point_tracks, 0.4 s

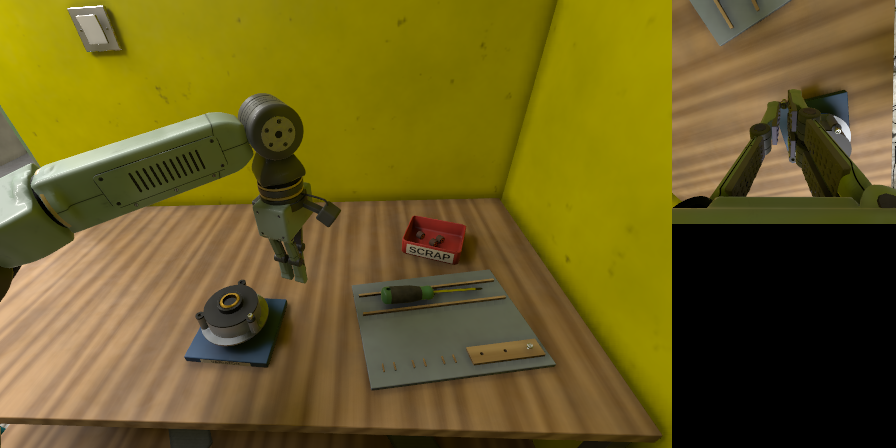R -68 75 548, 6 81 59, -38 56 -74, 7. Base. Camera 511, -6 -81 -58
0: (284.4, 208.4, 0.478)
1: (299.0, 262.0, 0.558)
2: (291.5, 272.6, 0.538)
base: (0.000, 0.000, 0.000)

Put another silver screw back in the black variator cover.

0: (220.5, 205.2, 0.506)
1: (240.8, 257.8, 0.584)
2: (235.7, 265.3, 0.569)
